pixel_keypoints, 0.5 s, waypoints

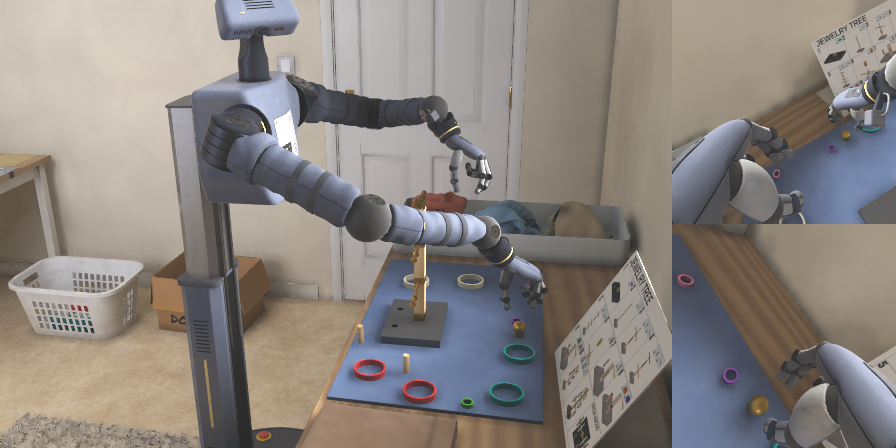R 429 185 1727, 3 94 35, 97 -11 20, 44, tips 15 17 124, 24 77 125, 7 76 125, -10 40 66, -21 39 60. L 333 -91 1866, -6 100 7, -94 -8 32, 38, tips 15 -21 125, 24 -73 126, 6 -73 125, -10 -40 66, -22 -39 60. Base. Camera 892, -4 -94 -35

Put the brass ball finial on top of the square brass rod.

R684581512668652512696646512t500499500r500500499l500500500 L633374500616444501642446499t500500500i500499500m500500500r500500500l500500500 B500500500
